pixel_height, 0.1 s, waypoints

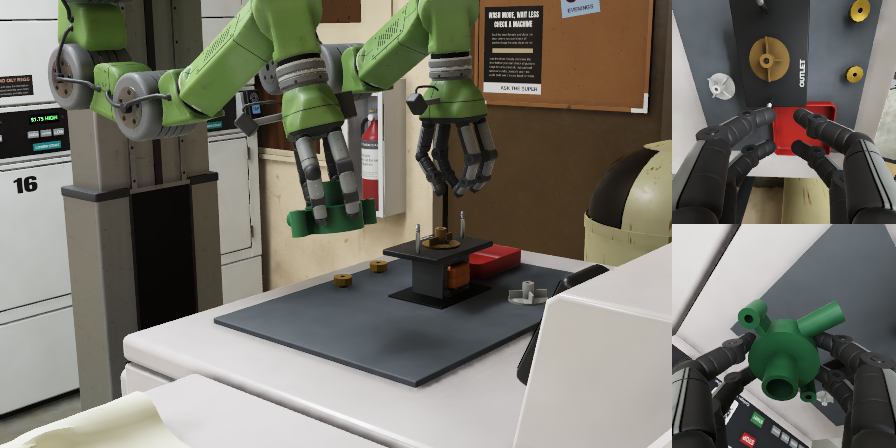R -7 219 1054, 21 96 -20, -10 22 97, 52, tips 19 -33 146, 18 35 146, -18 34 146, -18 -34 146. L 167 229 1265, 6 100 -2, -70 6 72, 16, tips 18 16 147, 18 -16 147, -18 -16 147, -18 16 147. Base. Camera 378, 0 22 98, 100 2 0

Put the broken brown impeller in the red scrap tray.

R330209159499501500485t500517496i500474493m500475493r500526493 L443198138500497503501t500500500i500500500m500500500r500500500 B500500500
